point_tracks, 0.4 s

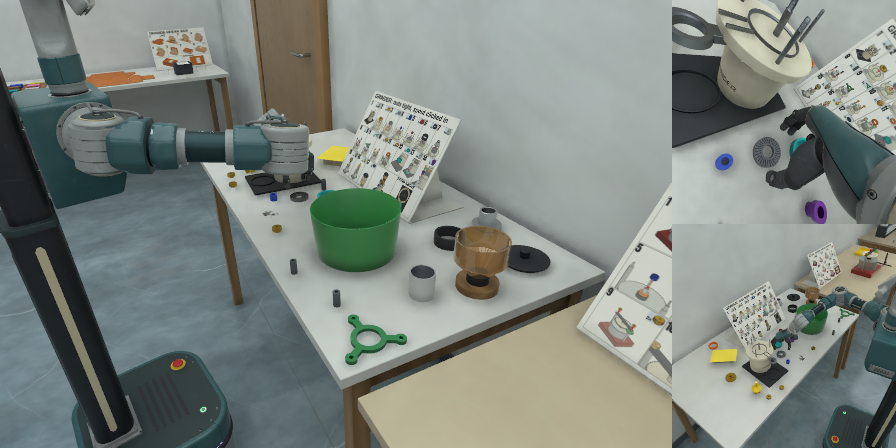R -119 -133 1360, 4 89 46, 56 -40 72, 68, tips 15 5 124, 24 88 125, 6 88 125, -10 40 66, -21 39 59. Base. Camera 1333, -4 -88 -48
0: (292.6, 141.2, 1.304)
1: (286.6, 184.3, 1.328)
2: (304.7, 174.7, 1.392)
3: (0.015, 0.005, 0.124)
4: (0.024, 0.088, 0.125)
5: (0.006, 0.088, 0.125)
6: (-0.010, 0.040, 0.066)
7: (-0.021, 0.039, 0.059)
base: (0.000, 0.000, 0.000)

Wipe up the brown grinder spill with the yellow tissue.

0: (291.9, 130.1, 1.289)
1: (285.8, 173.9, 1.313)
2: (304.1, 164.7, 1.376)
4: (0.024, 0.087, 0.125)
5: (0.006, 0.089, 0.125)
